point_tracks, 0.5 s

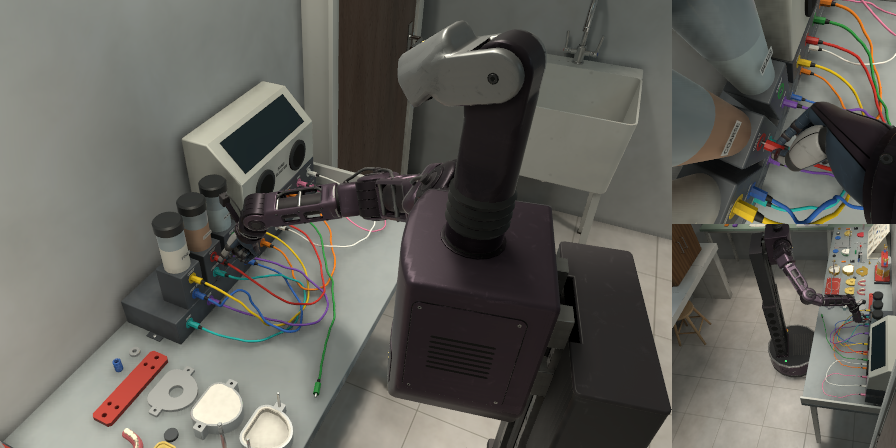R -259 80 1291, -71 65 27, 35 -1 94, 1, tips 13 30 104, 13 49 106, 6 38 52, -8 36 47, -18 35 43. Base. Camera 1012, 0 -79 -62
0: (257.9, 223.6, 1.259)
1: (220.8, 257.8, 1.282)
2: (225.6, 257.2, 1.301)
3: (0.013, 0.030, 0.104)
4: (0.013, 0.049, 0.106)
5: (0.006, 0.038, 0.052)
6: (-0.008, 0.036, 0.047)
7: (-0.018, 0.035, 0.043)
base: (0.000, 0.000, 0.000)

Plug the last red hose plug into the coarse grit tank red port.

0: (254.5, 223.2, 1.260)
1: (217.4, 257.4, 1.282)
2: (222.1, 256.8, 1.301)
3: (0.017, 0.057, 0.090)
4: (0.019, 0.020, 0.090)
5: (0.006, 0.038, 0.053)
